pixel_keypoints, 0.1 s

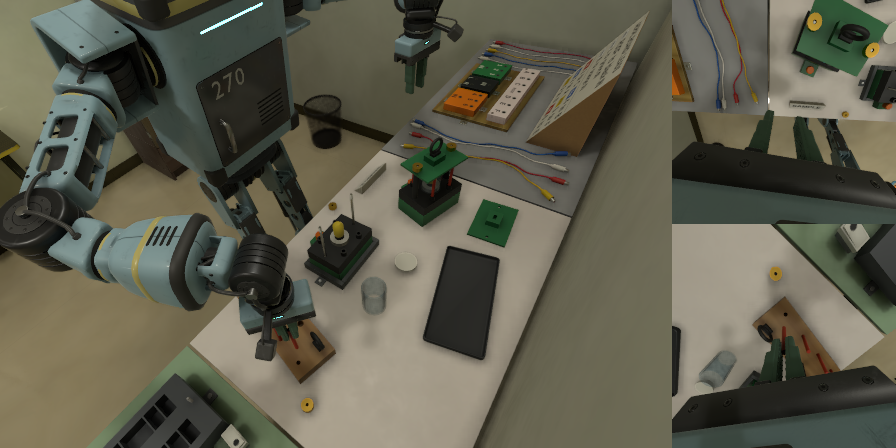R -83 195 633, 10 65 75, -97 25 -9, 6. L 197 -346 876, 10 66 75, -72 56 -40, 29. Base. Camera 731, -10 -65 -75

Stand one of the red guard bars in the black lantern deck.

R442561515462613512451618513 L581216500
